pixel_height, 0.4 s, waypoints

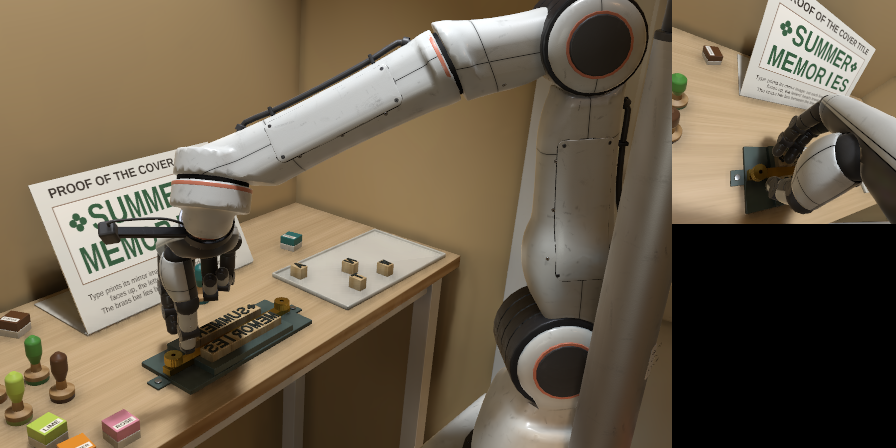R -186 505 844, 1 100 0, -34 0 94, 31, tips 21 40 177, 33 92 178, 9 93 178, -14 57 94, -30 56 84. Base. Camera 571, 2 37 93, 100 -5 0

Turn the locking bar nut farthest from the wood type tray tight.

R172339059500467502501t500500500i500499499m500500500r500500500l500500500 B500500500
